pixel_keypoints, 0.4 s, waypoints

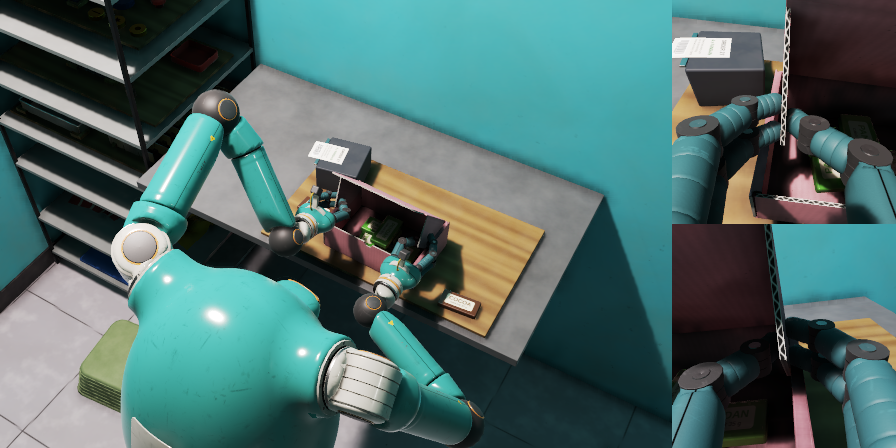R 202 37 1850, 55 -62 56, 83 45 -33, 0, tips 0 -7 145, 12 7 146, -12 9 146. L 6 -51 1900, 47 -36 80, 87 34 -36, 0, tips 0 7 144, 12 -7 146, -12 -7 146. Base. Camera 2354, 0 -66 -75

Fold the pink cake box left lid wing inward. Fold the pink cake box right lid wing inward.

R561575501584521502592527501t500517491i500483492m500486493 L476492501505467501498463501t500489495i500509496m500510496 B500500500
